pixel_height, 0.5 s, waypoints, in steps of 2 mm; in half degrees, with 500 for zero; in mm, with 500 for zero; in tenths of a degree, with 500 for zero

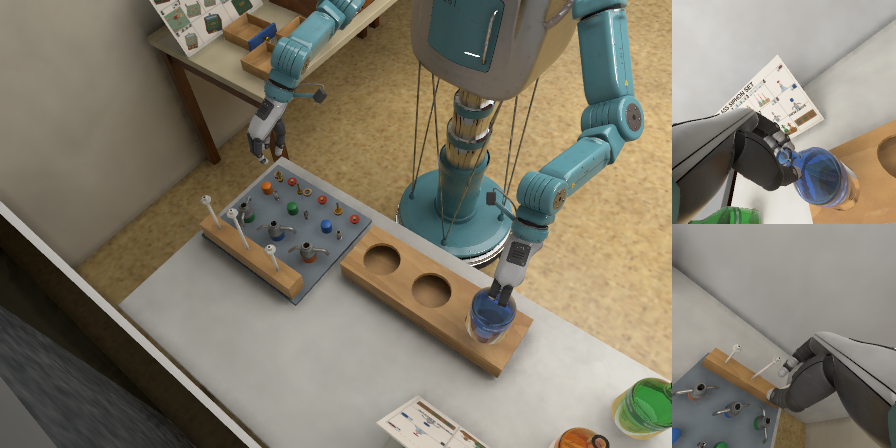R -223 818 778, -4 100 -3, -73 -5 -68, 12, tips 15 28 125, 15 66 126, 6 44 74. L 251 920 462, -1 100 -3, 41 3 91, 21, tips 14 -26 124, 24 -61 125, 5 -62 125. Base. Camera 1896, -7 82 57, 100 9 0

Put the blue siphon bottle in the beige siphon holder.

R270154539500500500501t500500500i500500500m500500500 L499289488500500500486t502483496i498509498m500508497
